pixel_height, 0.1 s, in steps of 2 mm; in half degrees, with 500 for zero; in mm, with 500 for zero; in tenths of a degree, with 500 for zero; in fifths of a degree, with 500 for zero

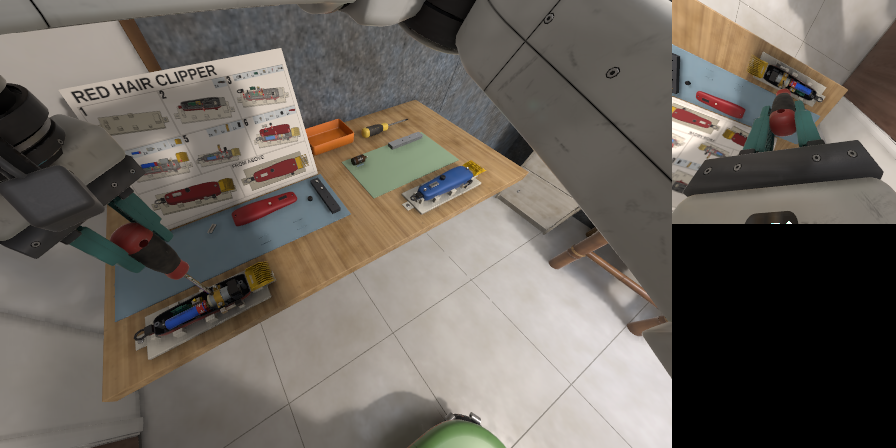R -215 217 127, 0 100 2, -38 2 -93, 31. Base. Head -28 54. Camera 1304, 0 81 58, 100 0 0

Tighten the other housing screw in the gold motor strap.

R140241544500445499490 B500500500
